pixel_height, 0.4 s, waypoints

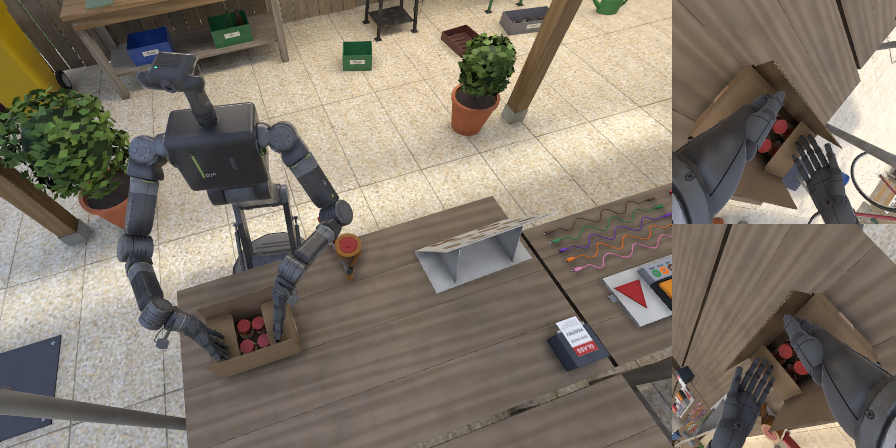R -383 1077 297, 95 23 21, -11 88 -47, 29, tips 55 104 74, 27 143 97, 4 153 102, -17 145 98, -40 120 89. L -308 1077 321, -88 22 -41, -37 -88 31, 29, tips 56 -104 75, 27 -143 97, 5 -153 103, -18 -143 100, -40 -123 85. Base. Camera 1281, -4 84 54, 100 5 0

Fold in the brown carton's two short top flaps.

R213326285499499500501t500500500i500500500m500501500r497500499l499502497 L255312289498504498499t500500500i500500500m499499499r500497496l500501501 B500500500
